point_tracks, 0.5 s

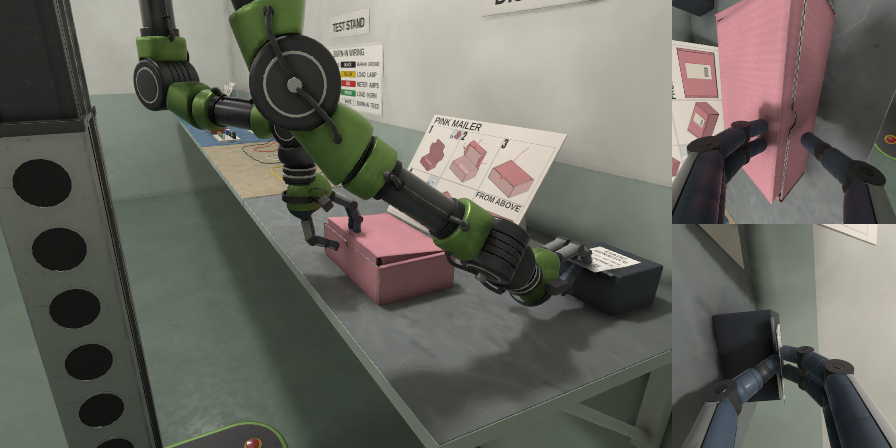R 410 62 726, 85 -18 49, 0 -94 -35, 0, tips 0 -10 145, 12 3 145, -12 3 145. L 14 20 849, 58 64 51, -71 70 -8, 35, tips 0 27 145, 12 -25 147, -12 -25 147. Base. Camera 403, -2 -94 -35
0: (532.3, 276.6, 0.667)
1: (575.8, 265.0, 0.729)
2: (578.1, 254.3, 0.722)
3: (0.000, -0.010, 0.145)
4: (0.012, 0.003, 0.145)
5: (-0.012, 0.003, 0.145)
10: (305.1, 192.0, 0.788)
11: (332.3, 242.8, 0.847)
12: (352.0, 223.2, 0.851)
13: (0.000, 0.027, 0.145)
14: (0.012, -0.025, 0.147)
15: (-0.012, -0.025, 0.147)
base: (0.000, 0.000, 0.000)

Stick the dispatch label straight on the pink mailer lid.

0: (515.8, 236.5, 0.663)
1: (561.8, 228.1, 0.724)
2: (563.9, 216.7, 0.717)
3: (0.000, 0.009, 0.136)
4: (0.012, -0.006, 0.140)
5: (-0.012, -0.008, 0.140)
10: (302.7, 202.0, 0.794)
11: (330.3, 251.4, 0.852)
12: (349.1, 232.7, 0.857)
13: (0.000, 0.028, 0.145)
14: (0.012, -0.023, 0.146)
15: (-0.012, -0.023, 0.146)
